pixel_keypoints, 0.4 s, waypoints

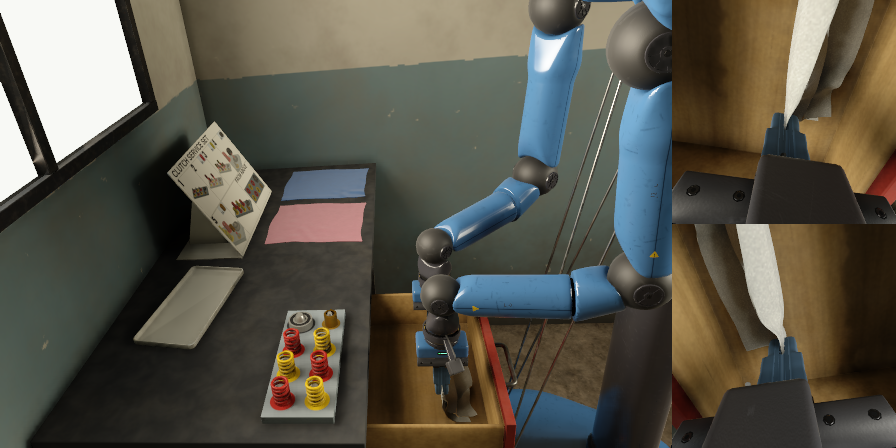R 226 241 1204, 9 87 48, -99 4 12, 3. L 212 324 1053, 10 87 47, 99 -4 -12, 3. Base. Camera 1545, -9 -87 -48

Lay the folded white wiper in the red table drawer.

R585601511589663511582664510 L590682512594748512586748511 B500500500
